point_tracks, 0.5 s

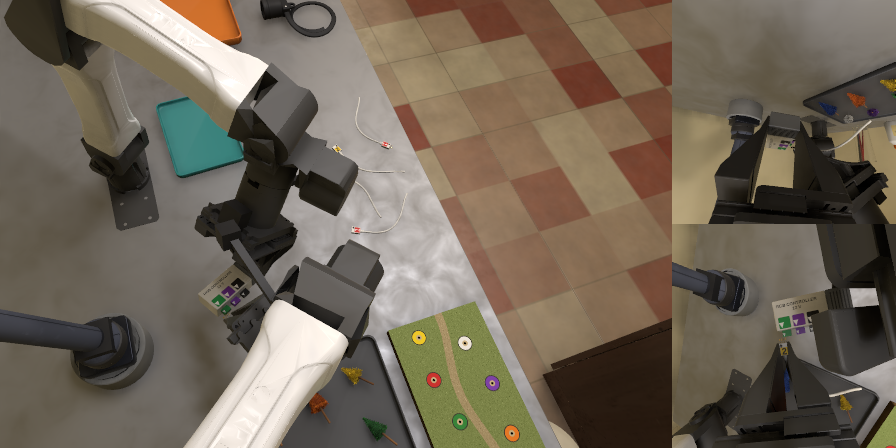R -129 119 600, -49 27 82, 62 -56 55, 10. L -114 54 662, -39 81 43, 78 54 -32, 36. Camera 733, 7 -44 -89
0: (268.7, 305.5, 0.501)
1: (223.5, 326.1, 0.592)
2: (241.0, 310.2, 0.608)
10: (282.1, 188.6, 0.610)
11: (267.3, 273.3, 0.653)
12: (238.1, 250.6, 0.671)

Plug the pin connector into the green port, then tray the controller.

0: (266.7, 303.2, 0.501)
1: (222.9, 320.6, 0.594)
2: (234.8, 310.2, 0.605)
10: (279.3, 188.0, 0.611)
11: (260.7, 271.1, 0.653)
12: (236.9, 252.4, 0.668)
